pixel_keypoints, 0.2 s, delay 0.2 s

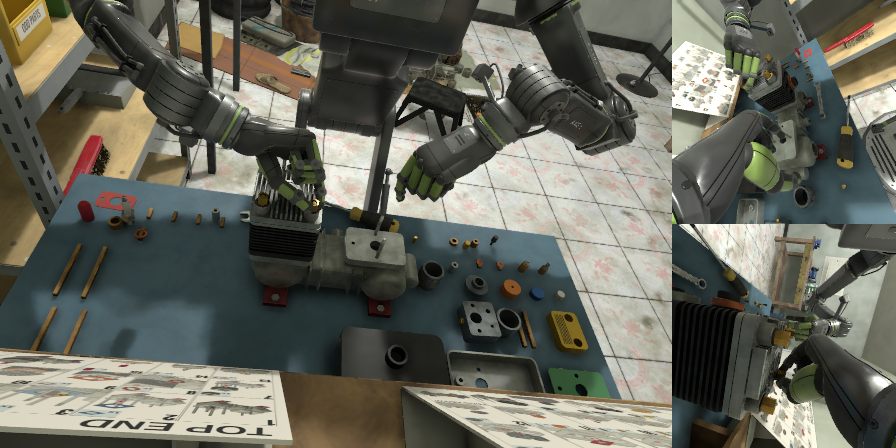R -36 -28 616, 44 90 6, 78 -41 48, 0, tips 13 41 122, 16 61 124, 7 45 63, -11 43 56, -22 42 51. L 143 -52 728, -18 64 75, 94 -12 32, 39, tips 15 -10 124, 15 -84 125, 7 -43 74, -10 -40 66, -21 -39 60. Base. Camera 662, 18 -65 -74

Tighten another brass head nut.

R439348507468468503480460502t512547463i515444454m500500500r500500500l501499501 L610366500t500501501i500500500m500500499r500500499l500500500 B500500500
